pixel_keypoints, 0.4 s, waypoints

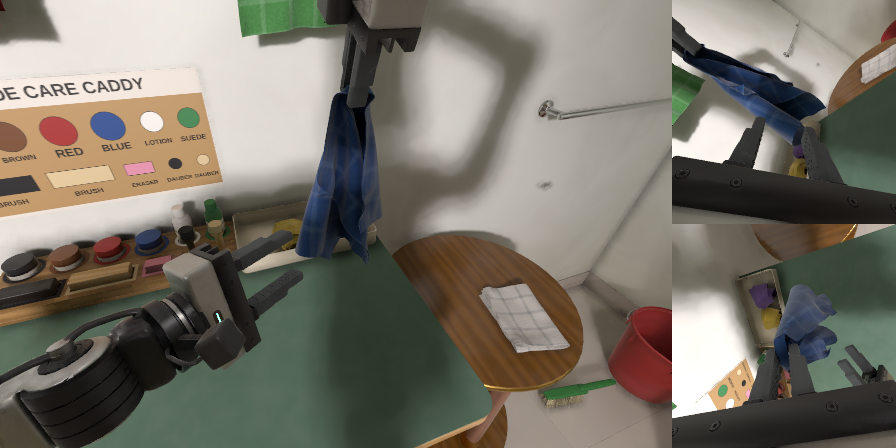R 20 -150 362, -12 53 84, 31 82 -48, 13. L -60 42 388, 63 -41 66, 18 90 39, 44. Base. Head -10 37. Camera 1264, 0 -80 -60

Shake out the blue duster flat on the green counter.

R527110492502272491511296497 L358661505451582507444523468 E500500
